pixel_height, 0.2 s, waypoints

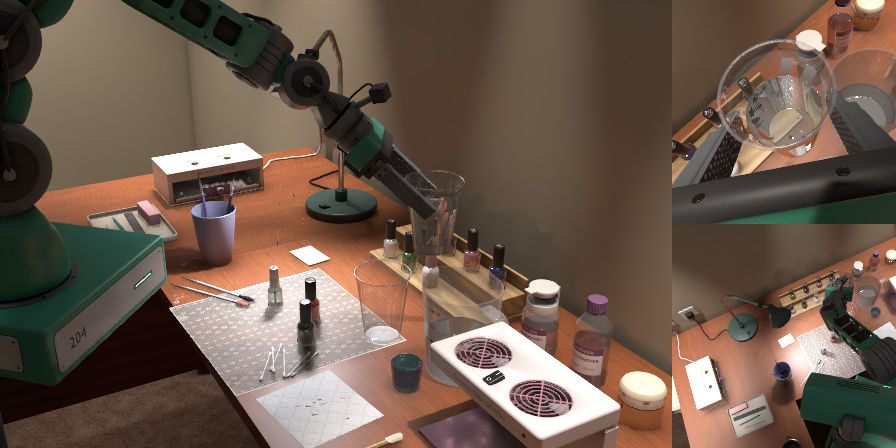R 135 479 1177, 72 68 -9, -12 0 -99, 78. Camera 713, -1 40 91, 100 1 0

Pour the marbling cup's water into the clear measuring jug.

R425197235500500499496
